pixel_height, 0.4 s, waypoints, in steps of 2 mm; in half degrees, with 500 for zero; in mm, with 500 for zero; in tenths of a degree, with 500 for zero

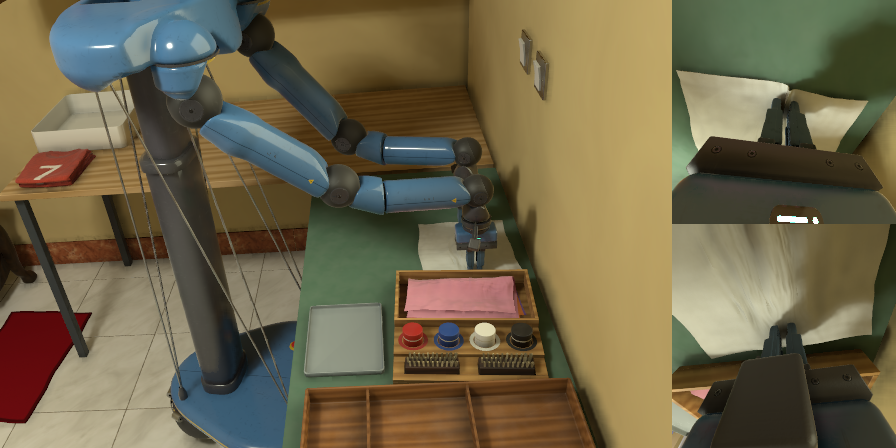R 257 1004 1305, 0 100 0, 100 0 -4, 12. L 265 1005 1498, 0 100 0, 100 0 -5, 11. Base. Camera 1798, -5 54 84, 100 9 0

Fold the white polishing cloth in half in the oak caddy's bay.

R474268396500500500497 L465225396500500501497 B500500500
